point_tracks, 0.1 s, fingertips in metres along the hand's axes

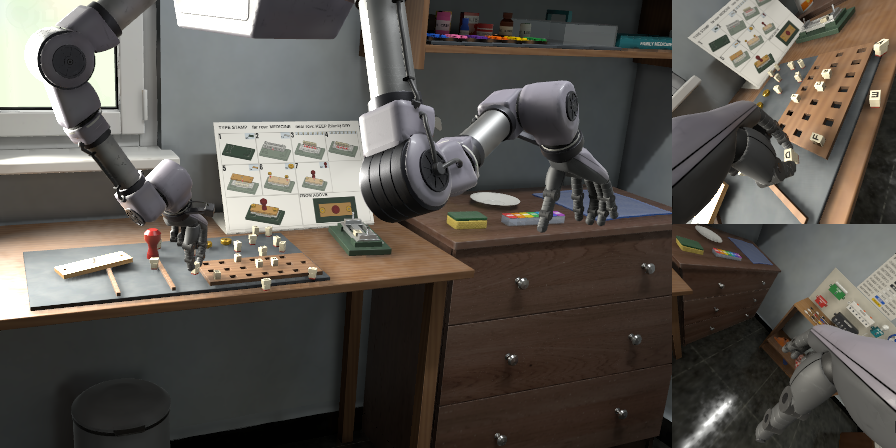R 380 -6 1271, -6 96 29, 78 -14 61, 96, tips 15 -12 123, 26 105 124, 5 106 125, -16 106 122, -40 102 103. L -300 81 1616, -6 96 29, -17 28 -95, 4, tips 15 -32 124, 22 -60 125, 5 -44 68, -11 -40 61, -27 -38 55. Base. Camera 1413, 6 -96 -29
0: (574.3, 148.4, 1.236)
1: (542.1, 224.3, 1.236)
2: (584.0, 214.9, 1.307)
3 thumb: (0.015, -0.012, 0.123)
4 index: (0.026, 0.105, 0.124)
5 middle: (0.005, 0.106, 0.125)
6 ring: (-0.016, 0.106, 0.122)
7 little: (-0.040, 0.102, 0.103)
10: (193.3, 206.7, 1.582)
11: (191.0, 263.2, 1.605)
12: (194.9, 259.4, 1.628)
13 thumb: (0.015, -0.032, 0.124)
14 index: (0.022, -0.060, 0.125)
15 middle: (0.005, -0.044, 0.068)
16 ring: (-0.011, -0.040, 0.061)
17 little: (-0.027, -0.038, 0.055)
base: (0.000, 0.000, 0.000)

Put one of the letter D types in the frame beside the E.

0: (574.5, 148.3, 1.237)
1: (542.4, 224.2, 1.236)
2: (584.2, 214.7, 1.307)
10: (212.9, 198.2, 1.609)
11: (211.5, 253.2, 1.637)
12: (215.2, 250.2, 1.656)
13 thumb: (0.016, -0.042, 0.121)
14 index: (0.021, -0.050, 0.122)
15 middle: (0.005, -0.044, 0.066)
16 ring: (-0.011, -0.040, 0.059)
17 little: (-0.027, -0.038, 0.053)
